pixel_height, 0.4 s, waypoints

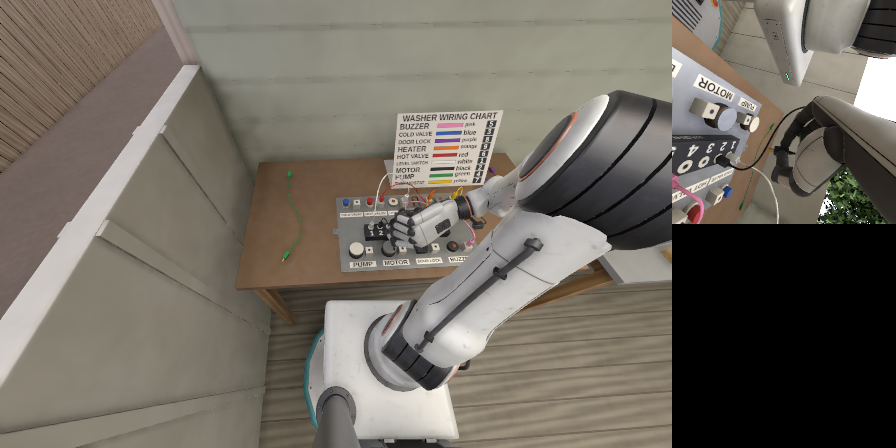R 169 588 393, -66 50 56, -57 14 -81, 1, tips 25 49 155, 26 79 157, 9 65 88, -14 61 79, -32 59 72. Base. Head 0 56. Camera 751, 0 83 55, 100 0 0

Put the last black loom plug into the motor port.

R404238099477523516499t503527485i505475483m500500500r500500499l500501500 B500500500
